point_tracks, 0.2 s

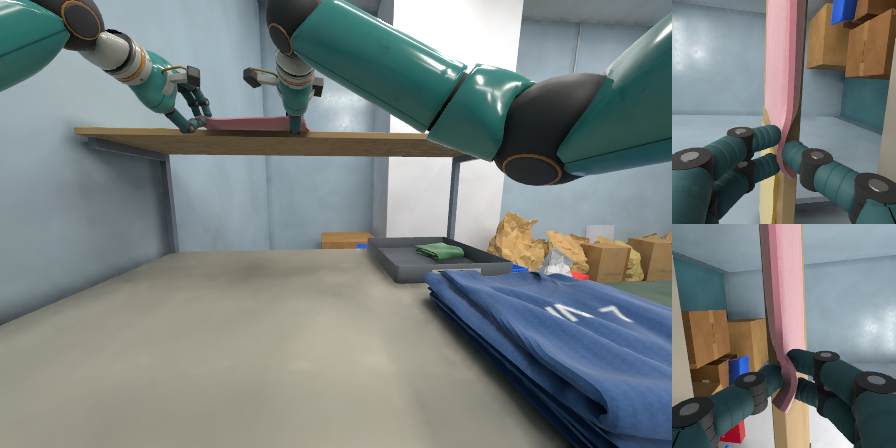R -91 -232 497, -19 4 98, -1 -100 4, 1, tips 0 -8 144, 12 9 146, -12 11 145. L -291 -230 482, 7 3 100, 1 100 -3, 0, tips 0 7 143, 12 -10 146, -12 -9 146. Base. Head -6 9. Camera 236, 0 -99 -15
0: (294.6, 82.6, 0.379)
1: (293.8, 123.0, 0.496)
2: (293.8, 113.6, 0.497)
3: (0.000, -0.008, 0.144)
4: (0.012, 0.009, 0.146)
5: (-0.012, 0.011, 0.145)
10: (149.5, 78.5, 0.362)
11: (199.5, 120.7, 0.481)
12: (199.6, 111.5, 0.482)
13: (0.000, 0.007, 0.143)
14: (0.012, -0.010, 0.146)
15: (-0.012, -0.009, 0.146)
base: (0.000, 0.000, 0.000)
head: (-0.101, 0.150)

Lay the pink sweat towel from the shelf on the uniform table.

0: (292.6, 69.7, 0.356)
1: (292.3, 115.7, 0.473)
2: (292.3, 106.5, 0.474)
3: (0.000, 0.003, 0.138)
4: (0.012, 0.000, 0.142)
5: (-0.012, 0.005, 0.142)
10: (137.6, 64.5, 0.339)
11: (193.2, 113.3, 0.458)
12: (193.4, 103.8, 0.459)
13: (0.000, -0.002, 0.139)
14: (0.012, 0.000, 0.142)
15: (-0.012, -0.001, 0.142)
